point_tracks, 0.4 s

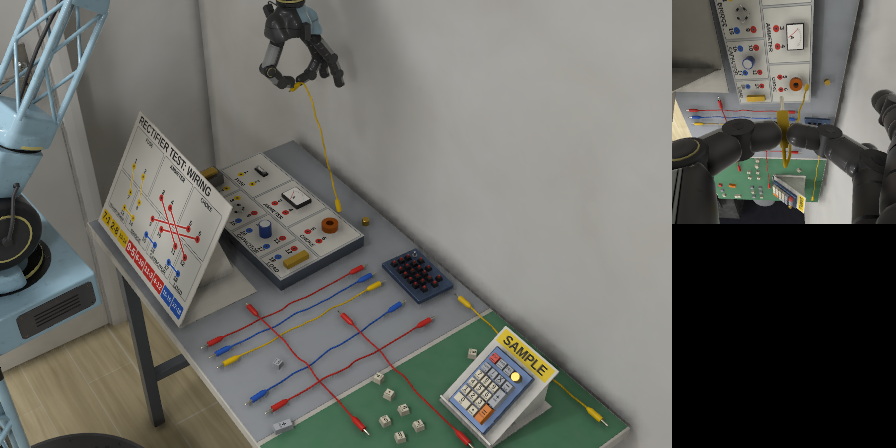R -87 -299 1836, 3 83 55, 84 -32 43, 3, tips 0 -14 158, 30 90 178, 0 12 161, -30 91 178. Base. Camera 1358, 1 -76 -65
0: (291.3, 29.2, 1.770)
1: (289.7, 84.3, 1.831)
2: (299.1, 81.6, 1.841)
3: (0.000, -0.014, 0.158)
4: (0.030, 0.090, 0.178)
5: (0.000, 0.012, 0.161)
6: (-0.030, 0.091, 0.178)
base: (0.000, 0.000, 0.000)

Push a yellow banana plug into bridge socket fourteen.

0: (253.0, 48.3, 1.829)
1: (255.4, 104.0, 1.871)
2: (264.1, 102.3, 1.878)
3: (0.000, 0.002, 0.147)
4: (0.030, 0.093, 0.177)
5: (0.000, -0.012, 0.145)
6: (-0.030, 0.094, 0.176)
